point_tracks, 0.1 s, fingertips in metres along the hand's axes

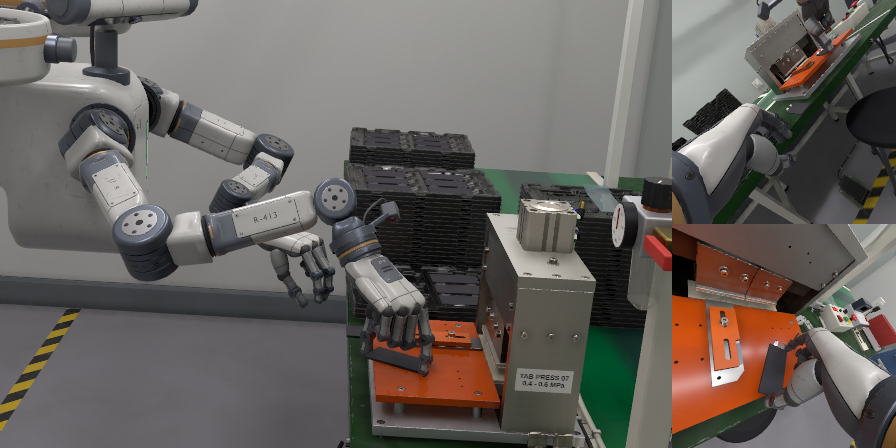R 80 177 1383, -4 97 25, 76 20 -62, 54, tips 14 0 125, 15 94 125, 6 44 67, -10 42 59, -21 41 54. L -42 120 1696, 34 94 3, -78 27 57, 22, tips 15 -29 124, 23 -65 125, 6 -65 125, -10 -40 66, -21 -39 59. Camera 620, 6 -96 -29
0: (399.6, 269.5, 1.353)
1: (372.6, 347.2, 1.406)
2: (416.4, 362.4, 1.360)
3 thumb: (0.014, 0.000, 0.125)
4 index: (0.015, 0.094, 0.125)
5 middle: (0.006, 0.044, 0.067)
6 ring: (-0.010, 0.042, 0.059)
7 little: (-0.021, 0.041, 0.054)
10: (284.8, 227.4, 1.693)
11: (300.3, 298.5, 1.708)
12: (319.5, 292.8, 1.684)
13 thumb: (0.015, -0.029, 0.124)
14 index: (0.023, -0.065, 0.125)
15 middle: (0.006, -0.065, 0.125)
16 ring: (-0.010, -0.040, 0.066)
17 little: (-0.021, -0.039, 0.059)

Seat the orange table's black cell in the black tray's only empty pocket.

0: (398.5, 270.1, 1.356)
1: (375.8, 348.5, 1.406)
2: (409.0, 361.7, 1.367)
3 thumb: (0.015, 0.004, 0.126)
4 index: (0.015, 0.088, 0.126)
6 ring: (-0.010, 0.041, 0.059)
10: (284.8, 227.8, 1.693)
11: (300.2, 298.9, 1.708)
12: (319.5, 293.2, 1.684)
13 thumb: (0.015, -0.028, 0.124)
14 index: (0.024, -0.065, 0.125)
